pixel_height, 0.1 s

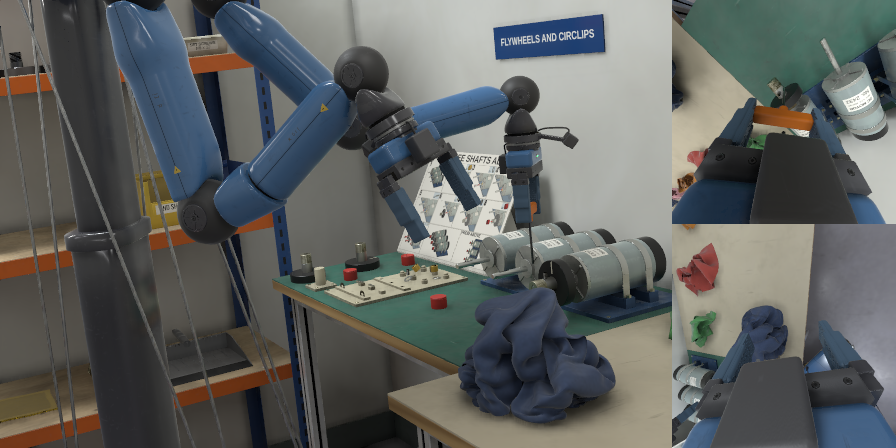R 122 232 1239, 41 90 -16, -76 24 -60, 94. L 334 340 1757, 0 100 0, 40 0 92, 75. Camera 562, -2 18 98, 99 11 0

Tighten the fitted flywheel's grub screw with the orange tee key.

R443215329 L536214217500500500490
